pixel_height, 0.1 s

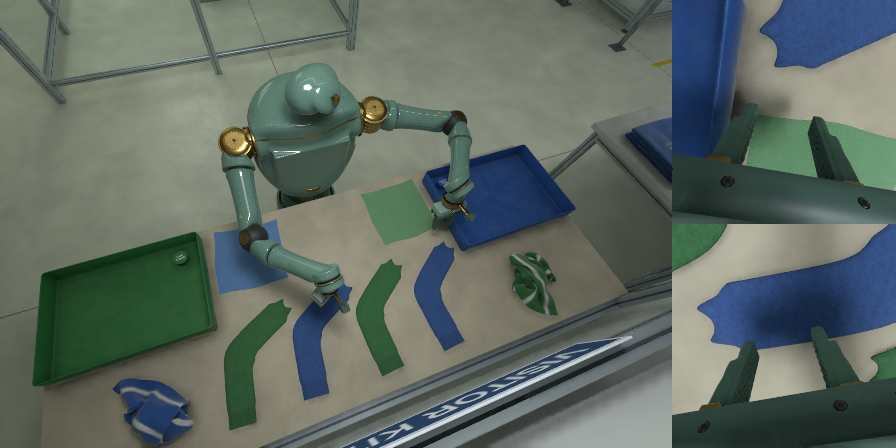R 12 1030 254, 0 100 1, -64 0 -76, 52. L 443 1009 526, 5 98 -16, -94 0 -34, 50. Base. Camera 1094, 4 89 46, 100 -4 0

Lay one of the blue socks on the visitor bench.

R328297049500501500494 L441223085 B500500500
